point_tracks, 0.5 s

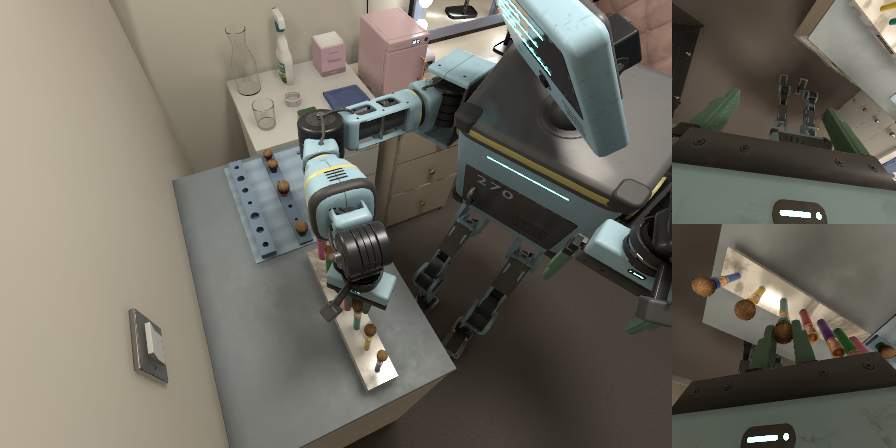R 45 157 685, 2 58 81, -91 -32 25, 22. L 367 105 502, 1 58 82, -73 -56 40, 110. Base. Camera 818, -1 -58 -82
0: (360.3, 274.9, 0.588)
1: (367.8, 307.0, 0.680)
2: (348.1, 299.0, 0.691)
10: (650.8, 254.3, 0.404)
11: (546.4, 268.7, 0.529)
12: (638.8, 326.8, 0.476)
base: (0.000, 0.000, 0.000)

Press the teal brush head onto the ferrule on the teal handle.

0: (360.0, 277.7, 0.593)
1: (372.1, 310.5, 0.684)
2: (343.7, 298.8, 0.699)
10: (649.9, 254.7, 0.405)
11: (545.8, 268.9, 0.529)
12: (638.1, 327.0, 0.477)
